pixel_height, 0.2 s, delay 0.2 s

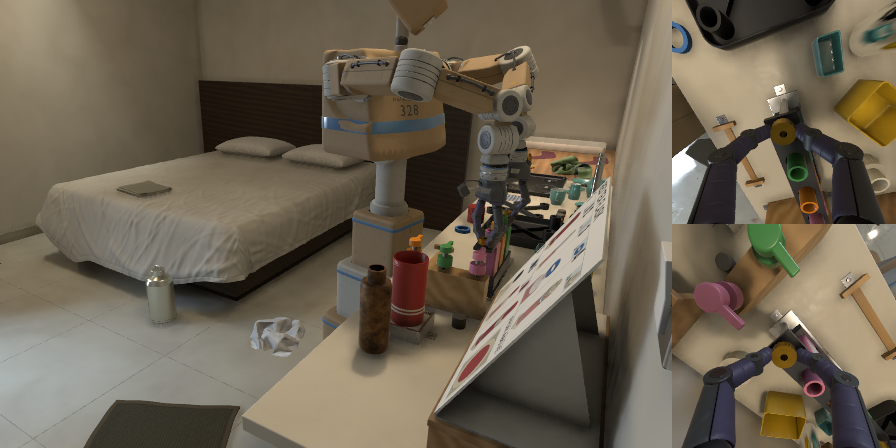R 362 391 1021, 0 100 0, -26 0 97, 23, tips 0 -20 145, 0 19 146. L 493 392 1241, 0 100 1, 70 1 -72, 23, tips 0 19 146, 0 -20 146. Base. Camera 544, 0 33 94, 100 -1 0

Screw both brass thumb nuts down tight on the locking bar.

R484237153500612500485t500511496i500481493 L506210152499611500485t500488496i500518493 B500500500
